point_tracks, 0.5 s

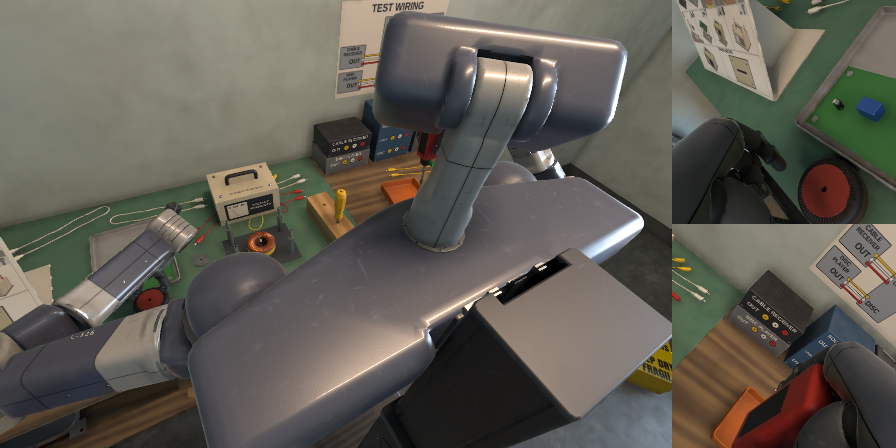R 241 -215 862, -7 68 73, -49 -66 57, 36, tips 16 13 124, 21 64 126, 4 64 126, -13 54 121, -28 56 109. L -432 147 748, -8 67 73, 99 -3 13, 40, tips 15 -9 125, 15 -84 126, 6 -43 74, -10 -40 66, -22 -39 60. Base. Camera 789, 8 -68 -73
0: (440.8, 97.4, 0.774)
1: (433.6, 146.8, 0.846)
2: (419.9, 135.7, 0.878)
3: (0.016, 0.013, 0.124)
4: (0.021, 0.064, 0.126)
5: (0.004, 0.064, 0.126)
6: (-0.013, 0.054, 0.121)
7: (-0.028, 0.056, 0.109)
10: (124.9, 256.1, 0.660)
11: (159.6, 287.0, 0.752)
12: (131.6, 288.4, 0.744)
13: (0.015, -0.009, 0.125)
14: (0.015, -0.084, 0.126)
15: (0.006, -0.043, 0.074)
16: (-0.010, -0.040, 0.066)
17: (-0.022, -0.039, 0.060)
base: (0.000, 0.000, 0.000)

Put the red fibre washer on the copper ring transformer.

0: (440.9, 97.1, 0.773)
1: (431.8, 145.1, 0.850)
2: (421.8, 136.9, 0.873)
3: (0.018, 0.049, 0.115)
4: (0.020, 0.041, 0.118)
5: (0.004, 0.051, 0.121)
10: (123.6, 262.7, 0.692)
11: (157.0, 291.6, 0.784)
12: (130.3, 292.9, 0.777)
15: (0.006, -0.043, 0.075)
17: (-0.021, -0.039, 0.060)
